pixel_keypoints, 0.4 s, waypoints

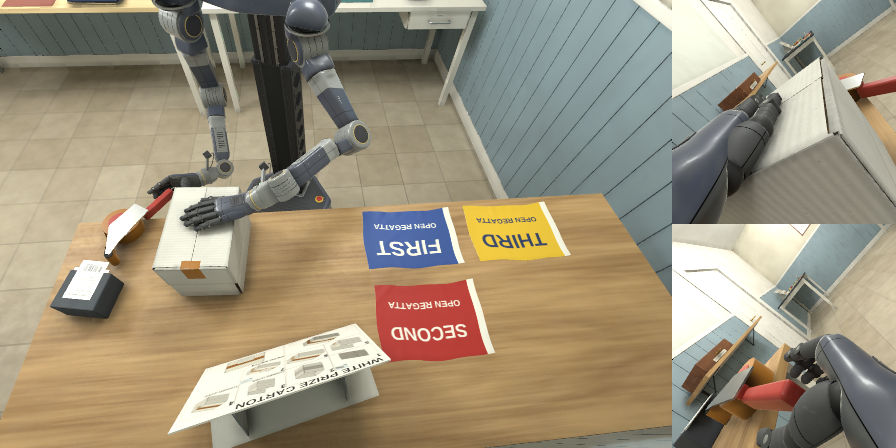R -601 -96 1144, -27 77 -58, -96 -29 6, 75, tips 15 6 125, 21 104 125, 4 88 125, -13 87 122, -28 87 109. L -337 -6 952, -47 57 67, 84 7 53, 28, tips 51 -105 74, 27 -143 96, 4 -153 102, -18 -145 97, -40 -123 85. Base. Camera 1745, 3 -54 -84

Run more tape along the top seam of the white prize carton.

R343431486335472485313461485t500506500i500500500m500491500r500493500l500494500 L396457500396497503375495498t501500500i500500500m500500500r500500500l500500500 B500500500
